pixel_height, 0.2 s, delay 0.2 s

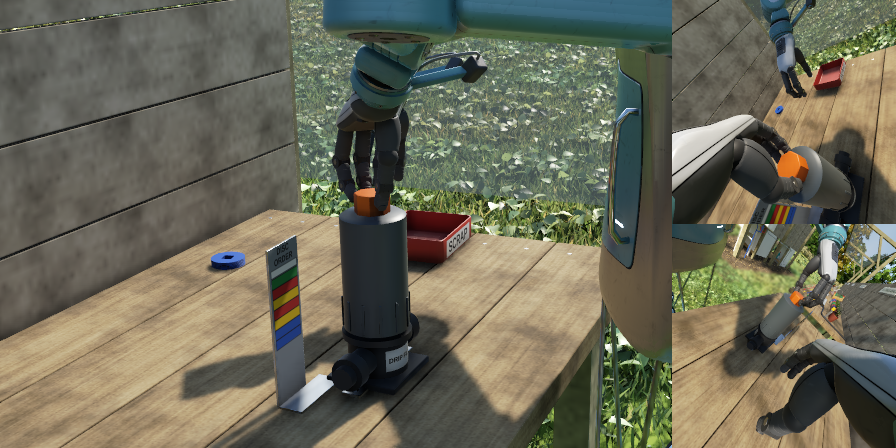R 56 334 1280, 0 100 0, -42 0 -91, 69, tips 15 5 125, 21 88 126, 4 89 125. L 26 284 1031, 0 100 -1, 45 -1 -89, 33, tips 14 -23 124, 22 -71 125, 4 -70 124. Base. Camera 509, -1 30 96, 100 5 0

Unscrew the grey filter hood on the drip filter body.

R387178175500500500501t500500500i500500500m500500500 L372191226501403500485t509461485i498526491m501510497 B500500500
